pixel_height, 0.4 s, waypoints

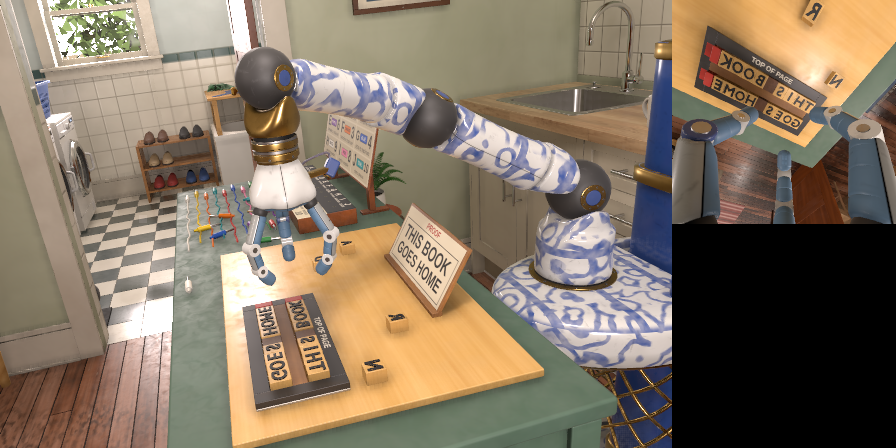R -94 309 690, 0 100 0, 22 0 -98, 66, tips 0 -42 147, 36 21 147, -35 21 147. Base. Camera 480, -4 35 94, 99 11 0

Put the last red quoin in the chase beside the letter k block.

done
